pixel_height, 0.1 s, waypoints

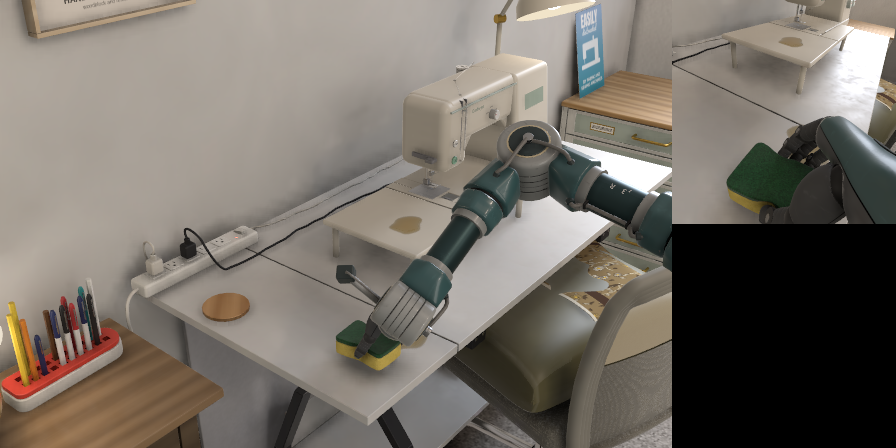R 41 785 1097, -41 86 29, 48 -7 88, 50, tips 15 14 125, 21 79 125, 4 79 125, -13 75 122, -28 75 109. Camera 833, -1 46 89, 100 2 0

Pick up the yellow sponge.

R373312069501509500485t500504500i500499500m500499499r500498500l500501500
